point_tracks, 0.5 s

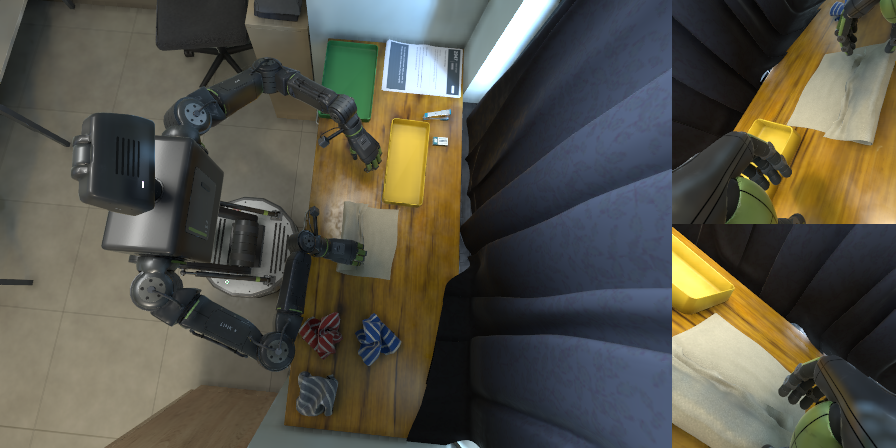R 46 87 1120, 21 22 95, 97 5 -23, 53, tips 15 13 124, 21 81 125, 4 80 125, -13 81 122, -28 84 109. L 86 -207 1130, 0 19 98, -73 -67 13, 39, tips 15 -20 124, 21 -74 125, 4 -74 125, -13 -75 122, -27 -77 109. Base. Camera 1922, 0 -20 -98
0: (342.0, 243.4, 1.005)
1: (338.3, 248.4, 1.128)
2: (359.6, 249.9, 1.111)
3: (0.015, 0.013, 0.124)
4: (0.021, 0.081, 0.125)
5: (0.004, 0.080, 0.125)
6: (-0.013, 0.081, 0.122)
7: (-0.028, 0.084, 0.109)
10: (363.2, 146.8, 1.012)
11: (353.9, 156.0, 1.134)
12: (366.9, 167.3, 1.126)
13: (0.015, -0.020, 0.124)
14: (0.021, -0.074, 0.125)
15: (0.004, -0.074, 0.125)
16: (-0.013, -0.075, 0.122)
17: (-0.027, -0.077, 0.109)
base: (0.000, 0.000, 0.000)

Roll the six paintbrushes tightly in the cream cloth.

0: (357.3, 251.7, 0.988)
1: (348.8, 255.3, 1.108)
2: (368.5, 254.6, 1.102)
3: (0.015, 0.018, 0.124)
4: (0.021, 0.077, 0.125)
5: (0.004, 0.078, 0.125)
6: (-0.013, 0.078, 0.122)
7: (-0.028, 0.081, 0.109)
10: (372.4, 163.6, 1.011)
11: (360.8, 172.3, 1.132)
12: (376.3, 182.6, 1.124)
13: (0.015, -0.018, 0.124)
14: (0.021, -0.075, 0.125)
15: (0.004, -0.075, 0.125)
16: (-0.013, -0.076, 0.122)
17: (-0.027, -0.078, 0.109)
